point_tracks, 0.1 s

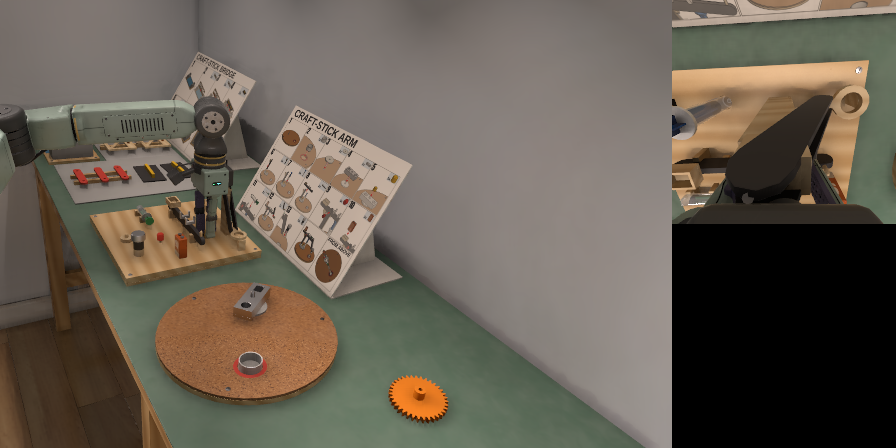R -278 8 1133, -13 89 44, 53 44 -73, 14. Base. Camera 560, 13 -89 -44
0: (208.5, 175.3, 1.081)
1: (204.4, 223.3, 1.145)
2: (209.9, 230.2, 1.120)
base: (0.000, 0.000, 0.000)

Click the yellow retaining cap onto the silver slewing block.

0: (208.7, 167.3, 1.073)
1: (205.1, 216.6, 1.135)
2: (209.7, 222.2, 1.115)
